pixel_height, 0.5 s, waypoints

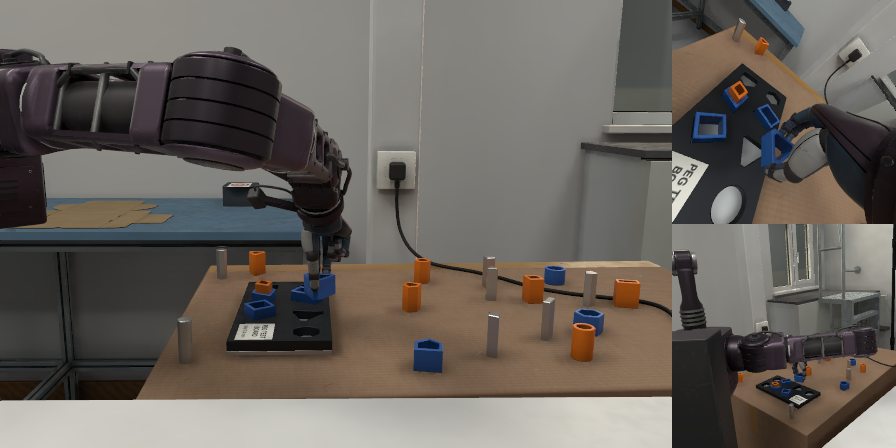R -25 242 848, 1 100 0, 15 0 99, 38, tips 13 13 105, 20 63 105, 6 63 105, -9 35 48, -18 35 43. Base. Camera 321, 0 19 98, 100 -1 0

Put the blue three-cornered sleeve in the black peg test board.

R305292055500500501485t500509499i499495499m500494499r500500500l500500500 B500500500
